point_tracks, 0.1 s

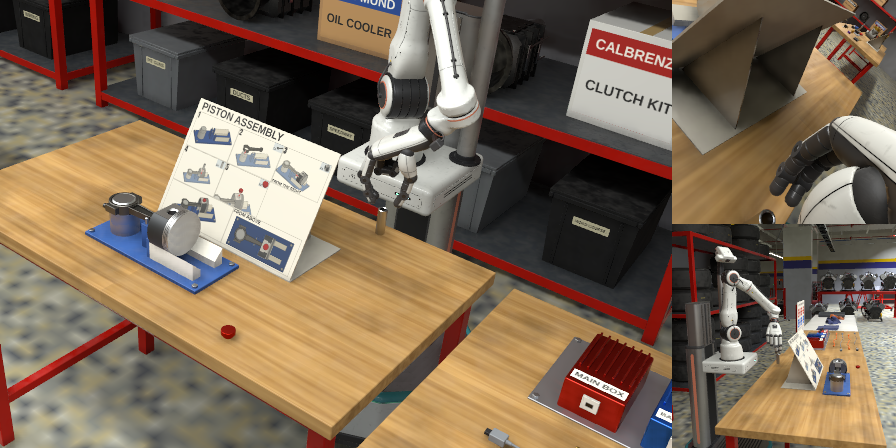R 120 -65 1933, -8 86 50, -94 -24 26, 40, tips 22 36 177, 34 97 178, 9 97 178, -14 57 94, -30 55 85. Camera 1009, 9 -86 -50
0: (390.8, 151.0, 1.873)
1: (396.8, 199.1, 1.925)
2: (373.2, 193.3, 1.941)
3: (0.022, 0.036, 0.177)
4: (0.034, 0.097, 0.178)
5: (0.009, 0.097, 0.178)
6: (-0.014, 0.057, 0.094)
7: (-0.030, 0.055, 0.085)

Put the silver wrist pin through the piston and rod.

0: (390.2, 157.1, 1.880)
1: (393.9, 204.4, 1.934)
2: (373.8, 199.3, 1.947)
3: (0.022, 0.041, 0.177)
4: (0.034, 0.092, 0.178)
5: (0.009, 0.092, 0.178)
